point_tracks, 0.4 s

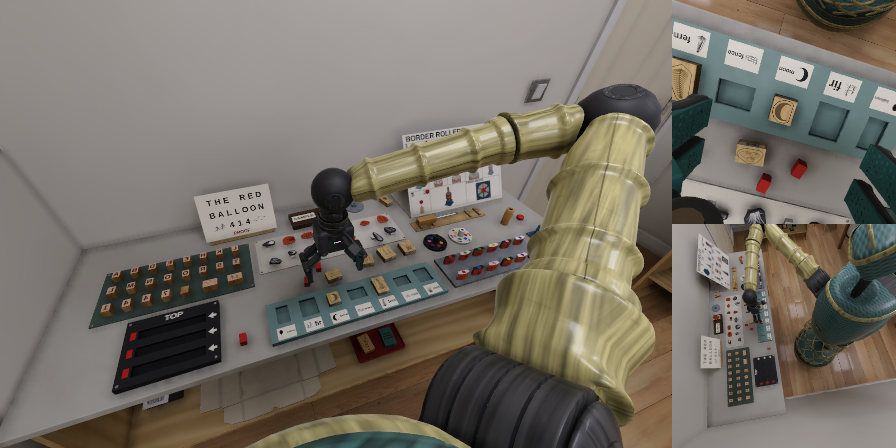R -7 112 711, 0 77 64, -95 20 -25, 112. Base. Head -40 40. Camera 681, 0 -76 -65
0: (332.2, 231.9, 0.634)
1: (357.2, 262.0, 0.728)
2: (306.2, 275.0, 0.695)
base: (0.000, 0.000, 0.000)
head: (-0.696, 0.701)

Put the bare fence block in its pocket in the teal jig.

0: (332.3, 231.8, 0.635)
1: (357.3, 262.0, 0.729)
2: (306.4, 274.9, 0.696)
base: (0.000, 0.000, -0.087)
